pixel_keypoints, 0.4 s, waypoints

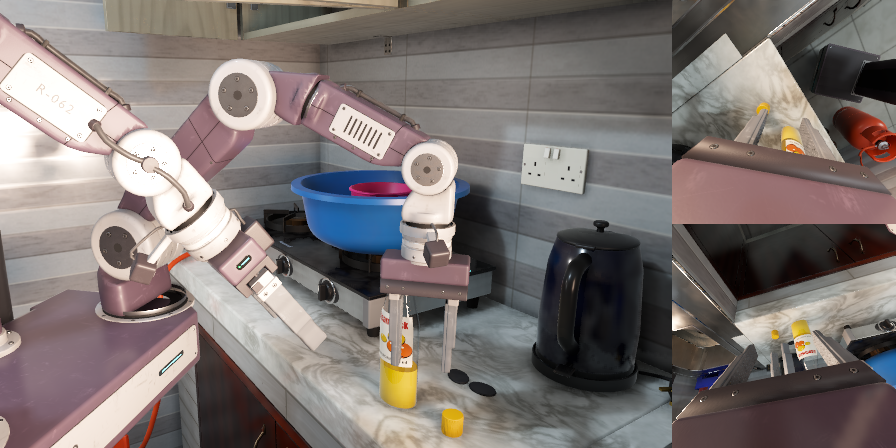R -53 117 664, 53 69 49, -50 -21 84, 95. L 116 182 737, -1 97 24, -97 -7 24, 56. Camera 1393, 0 -97 -24

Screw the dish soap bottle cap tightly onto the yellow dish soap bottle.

R396544501478668501437618501 L621614529592739503640727553
